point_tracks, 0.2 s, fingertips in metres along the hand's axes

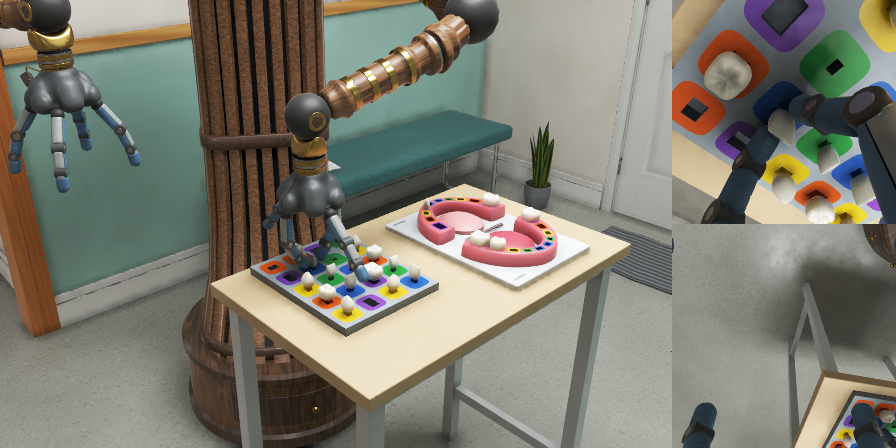R -497 -119 1326, 2 90 43, 99 -7 11, 195, tips 0 -110 179, 109 0 179, 0 109 179, -109 0 179. L -46 62 1359, 2 90 43, 76 -29 58, 18, tips 0 19 179, 146 0 157, 0 -19 179, -146 0 157. Base. Camera 689, -2 -90 -43
0: (62.5, 99.0, 1.274)
1: (15.4, 164.3, 1.314)
2: (132.2, 157.1, 1.338)
3 thumb: (0.000, -0.110, 0.179)
4 index: (0.109, 0.000, 0.179)
5 middle: (0.000, 0.109, 0.179)
6 ring: (-0.109, 0.000, 0.179)
10: (309.4, 198.7, 1.307)
11: (319.0, 251.8, 1.371)
12: (303.7, 258.1, 1.348)
13 thumb: (0.000, 0.019, 0.179)
14 index: (0.146, 0.000, 0.157)
15 middle: (0.000, -0.019, 0.179)
16 ring: (-0.146, 0.000, 0.157)
base: (0.000, 0.000, 0.000)

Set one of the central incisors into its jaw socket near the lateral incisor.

0: (62.7, 98.9, 1.274)
1: (15.6, 164.1, 1.314)
2: (132.3, 157.0, 1.338)
10: (309.5, 198.7, 1.307)
11: (317.3, 252.6, 1.368)
12: (305.6, 257.4, 1.351)
13 thumb: (0.000, 0.014, 0.179)
15 middle: (0.000, -0.014, 0.179)
16 ring: (-0.146, 0.000, 0.158)
